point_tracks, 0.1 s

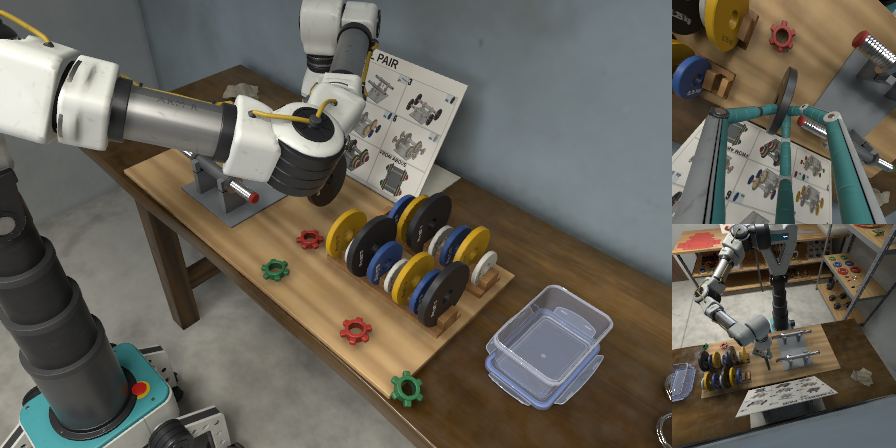R -25 -143 1141, 0 75 66, -70 -47 53, 4, tips 0 -17 198, 5 2 200, 0 4 197. Base. Camera 797, 0 -75 -66
0: (322.4, 105.2, 1.062)
1: (327.1, 158.1, 1.135)
2: (319.2, 153.5, 1.148)
3: (0.000, -0.017, 0.198)
4: (0.005, 0.002, 0.200)
5: (0.000, 0.004, 0.197)
base: (0.000, 0.000, 0.000)

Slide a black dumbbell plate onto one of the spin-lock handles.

0: (320.0, 100.9, 1.069)
1: (334.2, 159.6, 1.126)
2: (307.9, 143.2, 1.172)
3: (0.000, 0.021, 0.180)
4: (-0.041, -0.024, 0.166)
5: (0.041, -0.024, 0.167)
